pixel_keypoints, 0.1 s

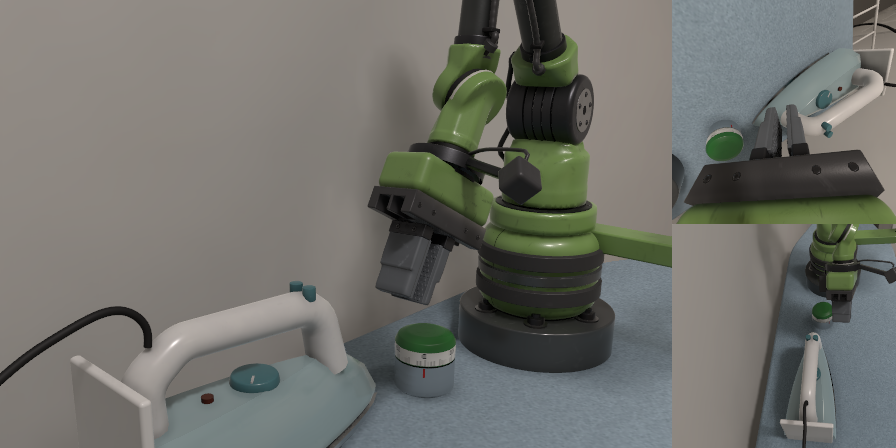R 59 51 591, -33 93 -14, -72 -34 -61, 10. Camera 1221, 0 -97 -25

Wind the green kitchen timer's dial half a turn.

R606394518592597556554582516
